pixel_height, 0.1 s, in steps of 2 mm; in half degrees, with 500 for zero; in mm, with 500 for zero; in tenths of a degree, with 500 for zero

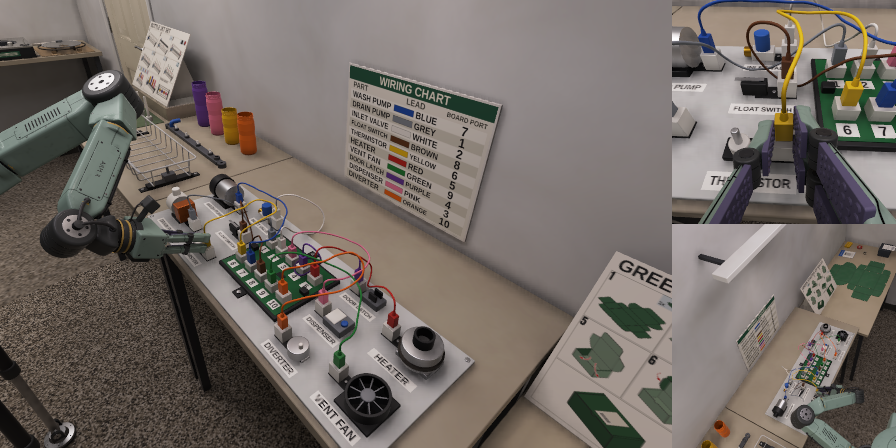R -291 524 686, 63 49 60, 69 1 -72, 15. Base. Camera 1450, 2 57 82, 100 -3 0

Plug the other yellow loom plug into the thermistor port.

R198242458498500503485 B500500500
